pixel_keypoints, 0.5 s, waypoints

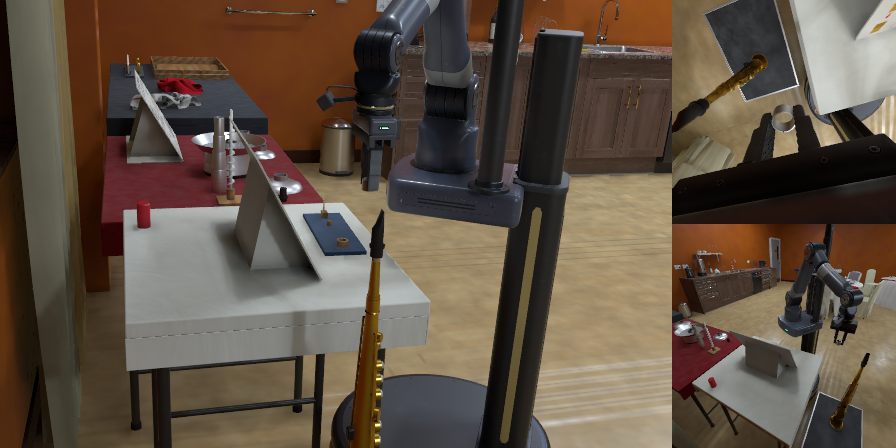R 59 -76 1319, -5 94 33, -25 -33 91, 25. Base. Camera 638, 5 -94 -33

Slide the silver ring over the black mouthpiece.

R551329392547445403543439388 B500500500
